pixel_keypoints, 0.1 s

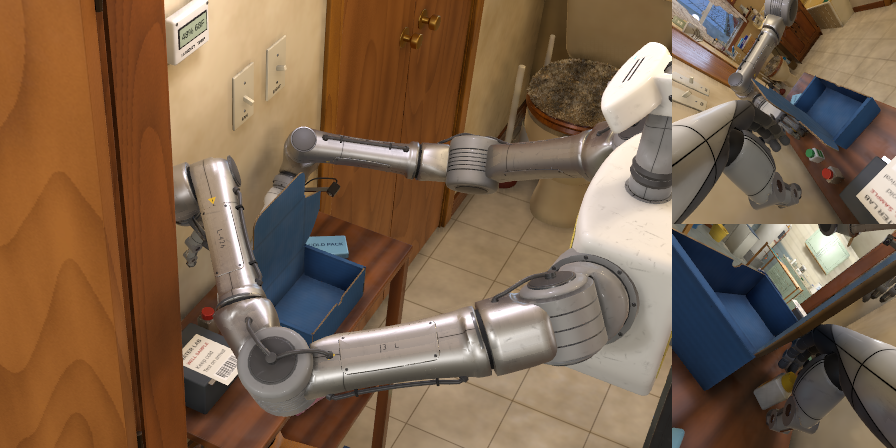R -140 79 2107, -35 84 42, -16 39 -91, 58, tips 13 14 134, 25 88 136, 6 89 135, -11 89 131. L -220 46 1819, -24 66 71, -61 47 -64, 54, tips 13 -16 134, 25 -86 135, 6 -86 135, -11 -87 131. Base. Camera 1426, 5 -78 -62

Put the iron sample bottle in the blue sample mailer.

R449482500433547499425570501t501501500i500498500m500498500r500498500 L383469500358554501385524499t500500500m500500500r500500500 B500500500
